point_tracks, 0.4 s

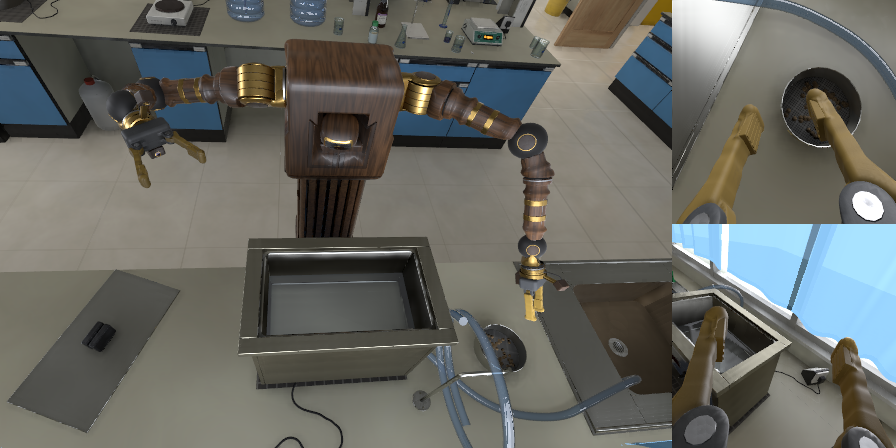R -320 -112 658, 66 68 -34, -74 49 -46, 100. L 602 263 1013, 18 95 24, -75 29 -59, 44. Camera 1080, 10 -61 -79
0: (144.1, 130.6, 0.698)
1: (200.6, 154.0, 0.685)
2: (141.7, 179.1, 0.630)
10: (532.1, 273.5, 0.984)
11: (529.2, 314.6, 0.994)
12: (537.6, 305.2, 1.032)

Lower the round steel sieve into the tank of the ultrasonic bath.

0: (146.2, 135.6, 0.708)
1: (201.8, 158.8, 0.695)
2: (144.0, 184.0, 0.640)
10: (529.8, 275.6, 0.993)
11: (527.0, 316.2, 1.004)
12: (535.4, 306.8, 1.042)
